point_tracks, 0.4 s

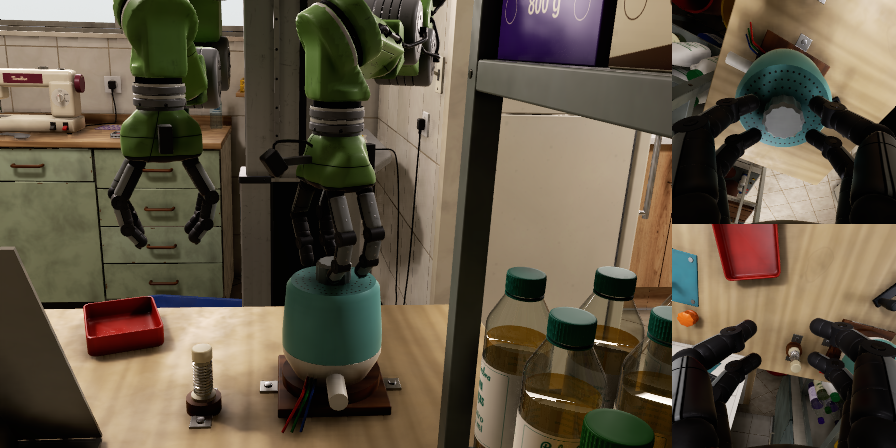R -209 8 764, -3 96 27, 93 -7 35, 48, tips 18 -32 146, 18 32 146, -18 32 146, -18 -32 146. L -3 43 723, -2 96 28, -52 -25 82, 45, tips 18 30 147, 18 -30 146, -18 -31 146, -18 31 146. Base. Camera 409, 2 -96 -28
0: (160.4, 131.9, 0.731)
1: (136.4, 231.5, 0.752)
2: (193.2, 227.2, 0.776)
3: (0.018, -0.032, 0.146)
4: (0.018, 0.032, 0.146)
5: (-0.018, 0.032, 0.146)
6: (-0.018, -0.032, 0.146)
10: (335.0, 157.7, 0.689)
11: (318.9, 251.5, 0.749)
12: (347.7, 268.0, 0.696)
13: (0.018, 0.030, 0.147)
14: (0.018, -0.030, 0.146)
15: (-0.018, -0.031, 0.146)
16: (-0.018, 0.031, 0.146)
base: (0.000, 0.000, 0.000)

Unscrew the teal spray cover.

0: (160.6, 131.8, 0.731)
1: (136.5, 231.3, 0.752)
2: (193.5, 227.1, 0.776)
3: (0.018, -0.033, 0.147)
4: (0.018, 0.032, 0.147)
5: (-0.018, 0.032, 0.147)
6: (-0.018, -0.032, 0.147)
10: (335.5, 162.8, 0.691)
11: (319.0, 256.0, 0.750)
12: (346.9, 272.8, 0.698)
13: (0.018, 0.029, 0.147)
15: (-0.018, -0.030, 0.146)
16: (-0.018, 0.030, 0.146)
